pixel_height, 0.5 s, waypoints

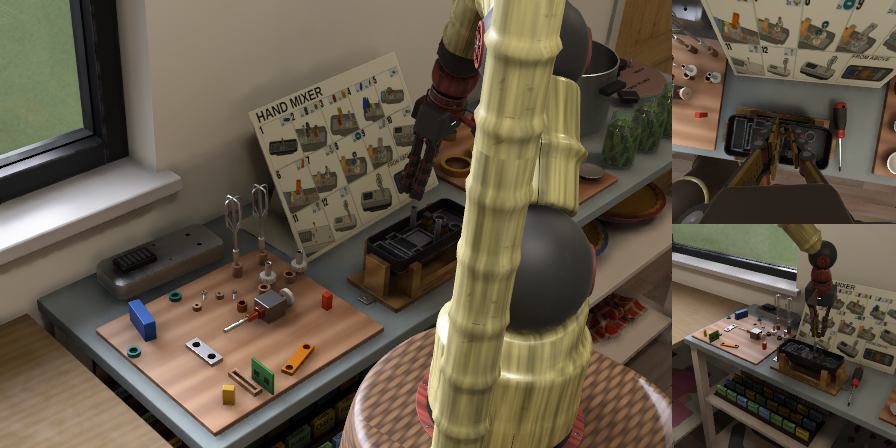R 187 869 1471, -18 98 11, 56 1 83, 15. Base. Camera 1038, 2 55 84, 100 -5 0

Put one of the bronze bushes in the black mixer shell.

R443186146501499500494 B500500500
